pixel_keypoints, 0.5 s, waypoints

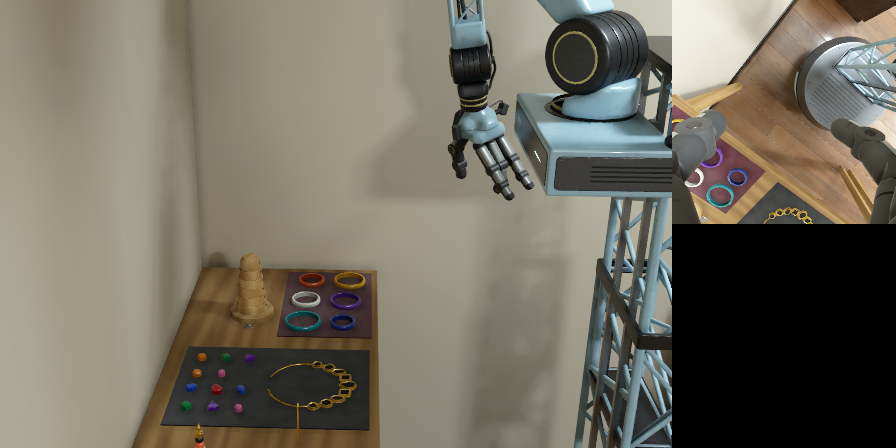R 330 -106 2086, 16 86 48, 59 31 -75, 95, tips 0 -65 176, 30 120 161, 0 54 178, -30 120 161. Camera 1059, 0 -92 -39

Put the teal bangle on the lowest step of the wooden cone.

R579399486557456486608466507t500503499i500506495m500506500r500506495
